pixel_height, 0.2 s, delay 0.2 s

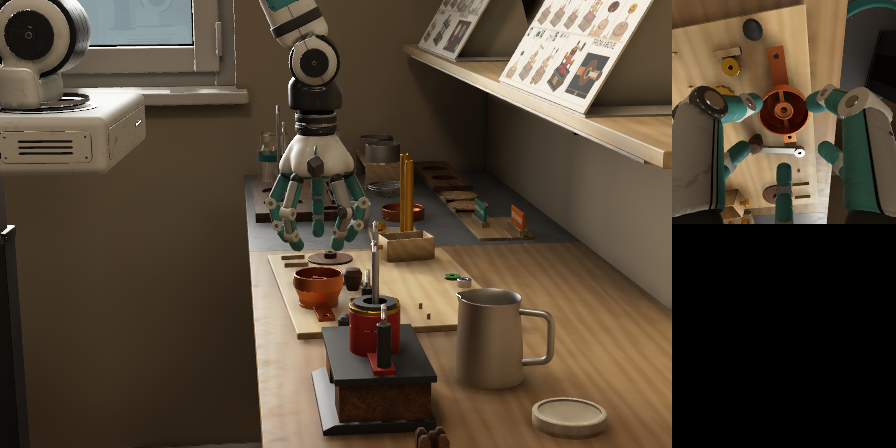R -29 372 1553, 0 100 0, -59 0 81, 77, tips 0 -47 147, 44 -15 146, 27 38 146, -27 38 147, -44 -14 147. Base. Camera 488, 0 22 97, 100 1 0

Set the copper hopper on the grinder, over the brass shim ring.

R317263072500499500499t500500500i500500500m500500500r500500499l500500500 B500500500
